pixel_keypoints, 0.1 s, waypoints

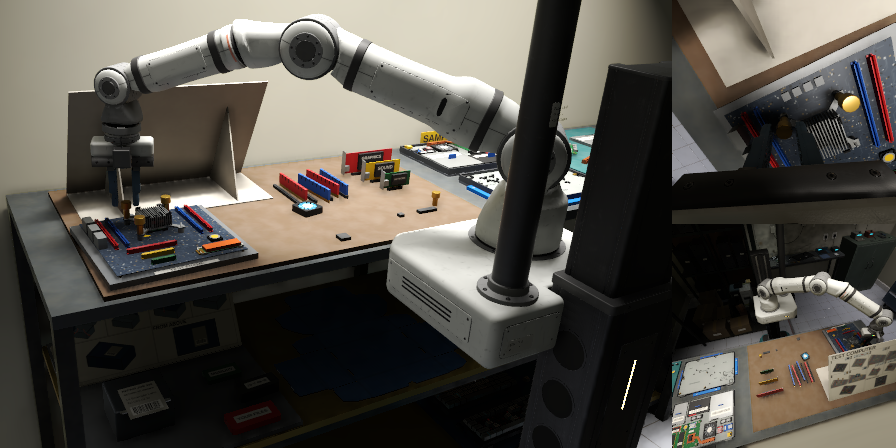R -409 -48 1316, -7 92 38, 97 -2 24, 27. Base. Camera 1430, 6 -92 -39

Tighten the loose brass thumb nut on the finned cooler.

R287373500281466491301457509 B500500500
